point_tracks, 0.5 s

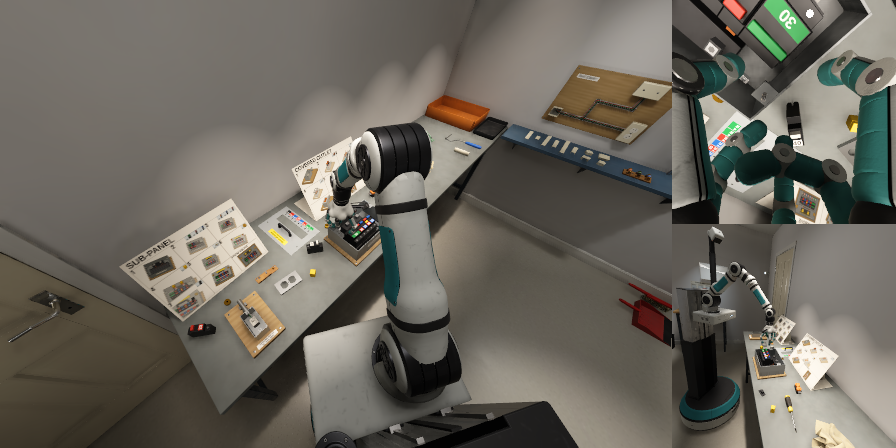R 16 5 964, -2 62 79, -80 46 -38, 55, tips 0 -61 147, 53 -17 147, -12 -17 93, -14 20 147, -23 -8 147. Base. Camera 921, 0 -64 -77
0: (339.8, 205.2, 0.870)
1: (345.6, 220.2, 0.978)
2: (331.8, 228.2, 0.950)
3: (0.000, -0.061, 0.147)
4: (0.053, -0.017, 0.147)
5: (-0.012, -0.017, 0.093)
6: (-0.014, 0.020, 0.147)
7: (-0.023, -0.008, 0.147)
base: (0.000, 0.000, 0.000)

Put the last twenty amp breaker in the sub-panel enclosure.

0: (306.2, 222.9, 0.813)
1: (315.3, 236.1, 0.924)
2: (301.8, 247.2, 0.889)
3: (0.000, -0.061, 0.146)
5: (-0.012, -0.017, 0.094)
6: (-0.014, 0.019, 0.147)
